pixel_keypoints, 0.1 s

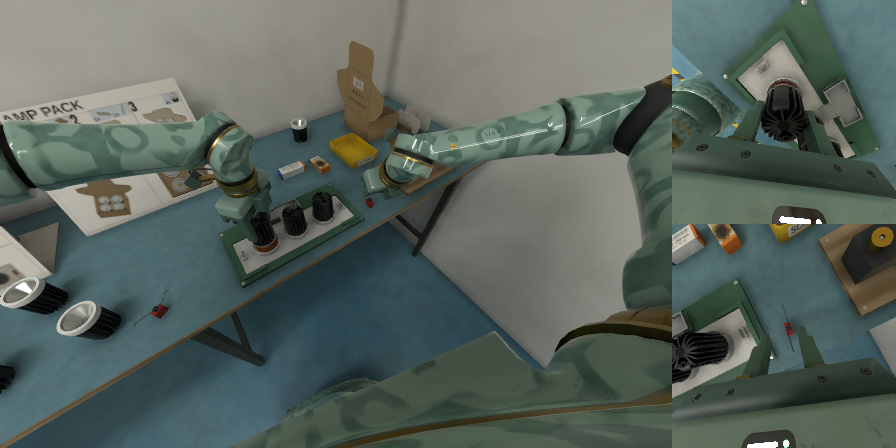R 101 -90 601, -17 15 97, 95 -25 21, 36. L -175 5 510, 0 61 79, 27 -76 59, 54. Base. Camera 499, 0 -61 -79

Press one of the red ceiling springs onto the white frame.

R555425500 L406443499429487492416517507 B500500500
